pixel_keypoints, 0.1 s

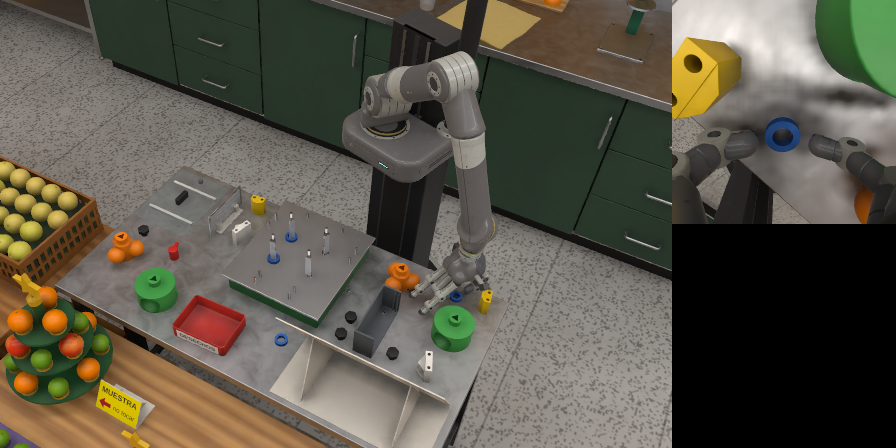R 343 201 1991, -7 70 71, -93 21 -31, 46, tips 0 -36 158, 30 124 157, 0 33 160, -30 125 157. Base. Camera 1572, 4 -69 -72

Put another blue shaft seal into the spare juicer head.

R626565504626603503609610504t500500500i500500500m500501500r500500500 B500500500
